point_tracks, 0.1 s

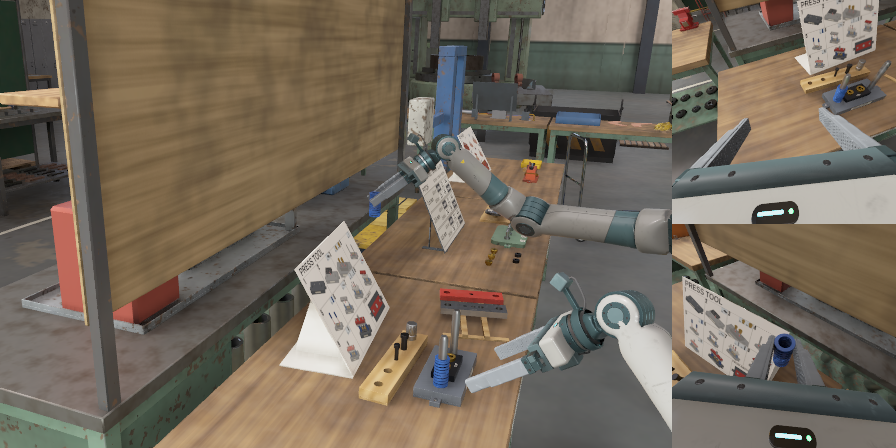R 111 -72 1821, -81 59 7, -13 -30 95, 34. L 275 256 1106, -65 46 60, 56 -24 79, 128. Base. Camera 798, 2 -96 -29
0: (405.8, 174.3, 1.812)
1: (374.4, 200.8, 1.796)
2: (371.0, 196.1, 1.846)
10: (546.4, 343.4, 1.034)
11: (503.1, 349.7, 1.164)
12: (472.6, 384.3, 1.047)
base: (0.000, 0.000, 0.000)

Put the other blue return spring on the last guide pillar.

0: (420.6, 164.6, 1.765)
1: (389.9, 192.3, 1.744)
2: (385.2, 188.7, 1.785)
10: (546.4, 343.5, 1.033)
11: (503.1, 349.7, 1.164)
12: (472.6, 384.5, 1.047)
